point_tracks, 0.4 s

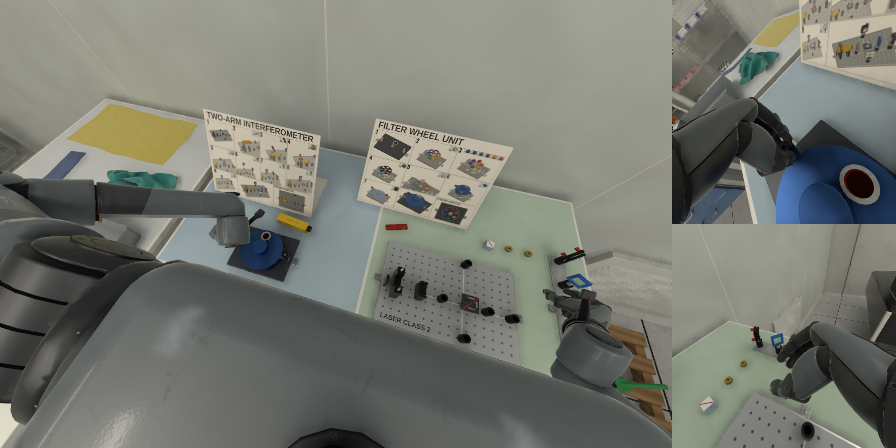R 566 180 568, 8 -20 98, 99 12 -6, 29, tips 17 24 124, 26 69 125, 6 70 124, -13 41 67. L -334 52 755, 0 46 89, 87 44 -23, 12, tips 17 -32 123, 25 -60 124, 6 -61 124, -14 -43 56. Base. Head 17 62. Camera 748, 0 -47 -88
0: (611.5, 324.4, 0.450)
1: (548.2, 292.6, 0.569)
2: (568.5, 295.3, 0.566)
3: (0.017, 0.024, 0.124)
4: (0.026, 0.069, 0.125)
5: (0.006, 0.070, 0.124)
6: (-0.013, 0.041, 0.067)
10: (219.4, 221.7, 0.649)
11: (239.5, 240.5, 0.751)
12: (232.2, 236.2, 0.759)
13: (0.017, -0.032, 0.123)
14: (0.025, -0.060, 0.124)
15: (0.006, -0.061, 0.124)
16: (-0.014, -0.043, 0.056)
base: (0.000, 0.000, 0.000)
head: (0.295, 1.084)

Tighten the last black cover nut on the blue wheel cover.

0: (611.6, 324.7, 0.450)
1: (548.2, 292.8, 0.569)
2: (568.6, 295.5, 0.566)
3: (0.017, 0.023, 0.123)
4: (0.025, 0.069, 0.124)
5: (0.006, 0.071, 0.124)
6: (-0.013, 0.041, 0.066)
10: (218.9, 221.7, 0.647)
11: (239.6, 240.9, 0.749)
12: (231.4, 236.0, 0.758)
13: (0.017, -0.029, 0.123)
14: (0.025, -0.062, 0.124)
15: (0.006, -0.063, 0.124)
16: (-0.013, -0.043, 0.056)
